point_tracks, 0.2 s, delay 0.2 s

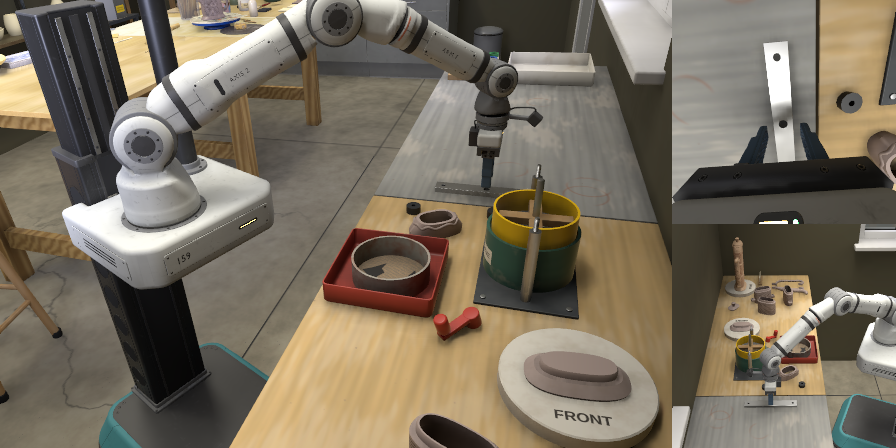R 342 -106 1220, 6 86 50, -32 50 -81, 45. Base. Camera 594, -6 -86 -51
0: (490.6, 125.3, 1.160)
1: (487.6, 169.8, 1.246)
2: (485.0, 182.2, 1.193)
base: (0.000, 0.000, 0.000)

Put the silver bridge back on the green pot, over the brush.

0: (490.6, 126.9, 1.163)
1: (487.6, 171.3, 1.250)
2: (485.0, 183.6, 1.197)
